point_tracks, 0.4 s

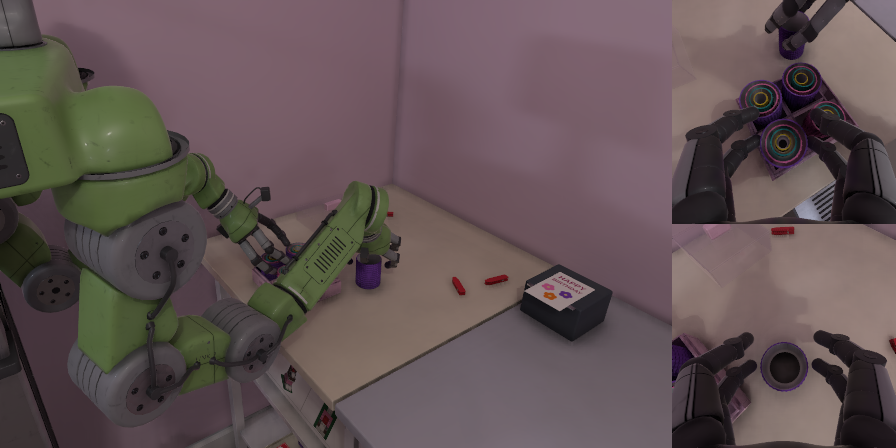R 73 66 1125, 10 38 92, 99 9 -15, 66, tips 18 -41 146, 18 41 147, -18 42 146, -18 -42 146. L -122 66 1109, 64 65 42, 9 47 -88, 56, tips 18 36 147, 18 -36 146, -18 -34 147, -18 34 147. Base. Camera 654, 1 -88 -47
0: (366.0, 233.4, 1.015)
1: (348.9, 251.3, 1.132)
2: (388.6, 255.3, 1.119)
3: (0.018, -0.041, 0.146)
4: (0.018, 0.041, 0.147)
5: (-0.018, 0.042, 0.146)
6: (-0.018, -0.042, 0.146)
10: (237.5, 217.3, 1.059)
11: (277.6, 263.7, 1.075)
12: (277.7, 245.0, 1.142)
13: (0.018, 0.036, 0.147)
14: (0.018, -0.036, 0.146)
15: (-0.018, -0.034, 0.147)
16: (-0.018, 0.034, 0.147)
base: (0.000, 0.000, 0.000)

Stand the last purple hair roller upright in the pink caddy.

0: (366.0, 233.4, 1.015)
1: (352.1, 251.7, 1.130)
2: (385.3, 254.9, 1.120)
3: (0.018, -0.034, 0.146)
4: (0.018, 0.034, 0.147)
5: (-0.018, 0.033, 0.146)
6: (-0.018, -0.034, 0.146)
10: (237.5, 217.5, 1.059)
11: (277.6, 265.8, 1.069)
12: (277.8, 243.7, 1.148)
13: (0.018, 0.043, 0.147)
14: (0.018, -0.042, 0.146)
15: (-0.018, -0.043, 0.146)
16: (-0.018, 0.042, 0.147)
